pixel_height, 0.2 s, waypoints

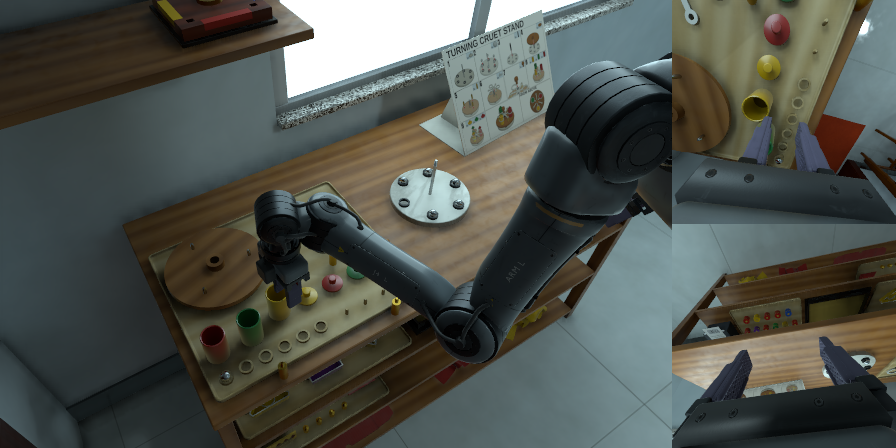R 631 779 767, -23 91 35, -84 0 -54, 94. L -94 787 557, 1 100 0, 60 0 -80, 35. Base. Camera 923, 0 73 68, 100 0 0

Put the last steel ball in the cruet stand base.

R624210144 L259313132499475501500 B500500500
